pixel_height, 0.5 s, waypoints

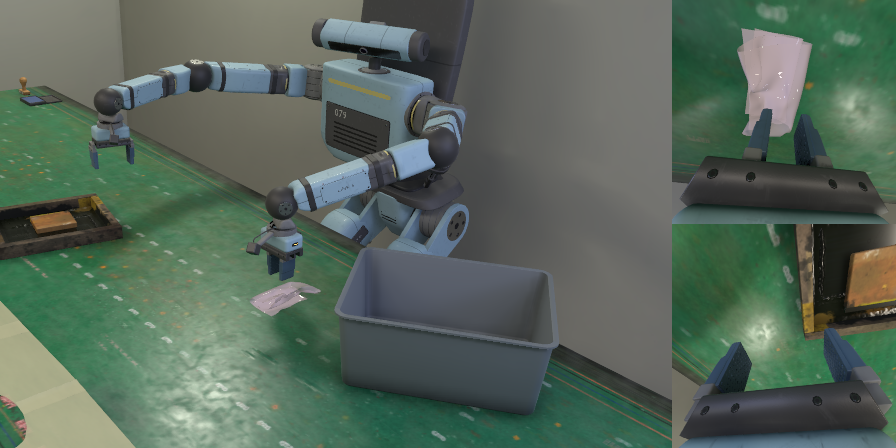R -607 737 2057, 0 100 0, -85 0 -52, 90. L -93 830 1597, 0 100 -1, -70 1 72, 30. Camera 896, 2 40 92, 100 -5 0

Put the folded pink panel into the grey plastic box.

R112160159 L275289016502488500514
